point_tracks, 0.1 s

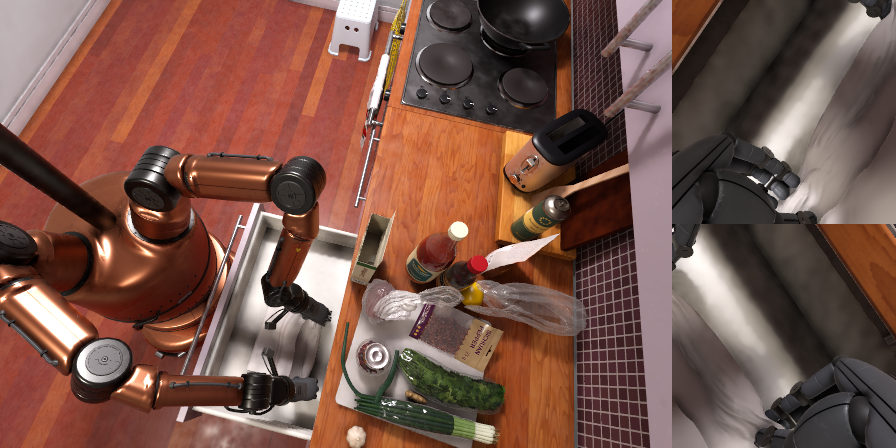R -79 428 993, -5 36 93, 100 6 3, 1, tips 12 27 105, 16 42 105, 4 40 106, -11 39 102. L -60 274 1072, -5 37 93, -94 -33 8, 21, tips 12 -21 105, 18 -55 106, 3 -55 105, -11 -55 102. Camera 1833, 6 -37 -93
0: (303.9, 384.7, 0.881)
1: (301.4, 382.7, 0.992)
2: (309.3, 383.1, 0.993)
3: (0.012, 0.027, 0.105)
4: (0.016, 0.042, 0.105)
5: (0.004, 0.040, 0.106)
6: (-0.011, 0.039, 0.102)
10: (314.1, 311.6, 0.960)
11: (307.5, 315.5, 1.073)
12: (320.8, 320.4, 1.070)
13: (0.012, -0.021, 0.105)
14: (0.018, -0.055, 0.106)
15: (0.003, -0.055, 0.105)
16: (-0.011, -0.055, 0.102)

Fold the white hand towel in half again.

0: (304.1, 384.8, 0.881)
1: (301.8, 382.8, 0.993)
2: (309.2, 383.2, 0.993)
3: (0.015, 0.049, 0.096)
4: (0.016, 0.030, 0.100)
5: (0.004, 0.032, 0.102)
10: (314.1, 311.6, 0.964)
11: (309.0, 316.0, 1.077)
12: (318.9, 319.6, 1.074)
13: (0.012, -0.027, 0.105)
14: (0.018, -0.049, 0.106)
15: (0.003, -0.050, 0.105)
16: (-0.011, -0.049, 0.102)
